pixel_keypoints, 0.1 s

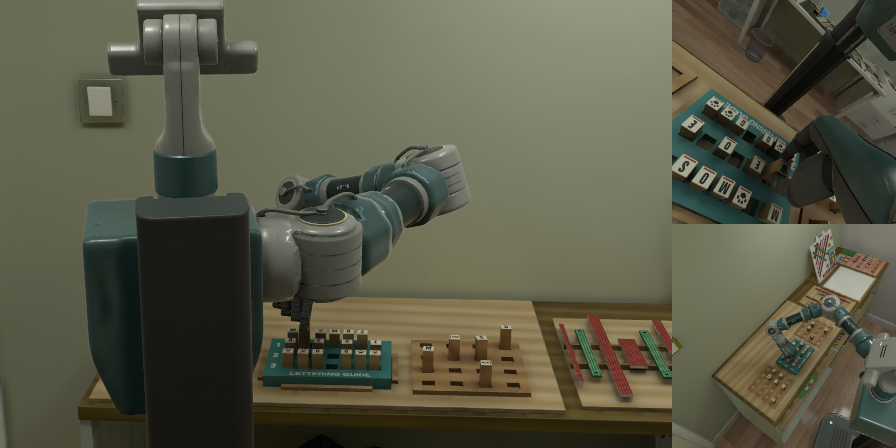R -53 174 1887, -2 95 30, -7 30 -95, 5, tips 15 32 124, 16 60 125, 7 45 63, -10 42 56, -22 42 51. Base. Camera 830, 0 -95 -31

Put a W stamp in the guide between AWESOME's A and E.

R468567503468663502467670504t502514496i502486495m500500500r500500500l500500500 B500500500
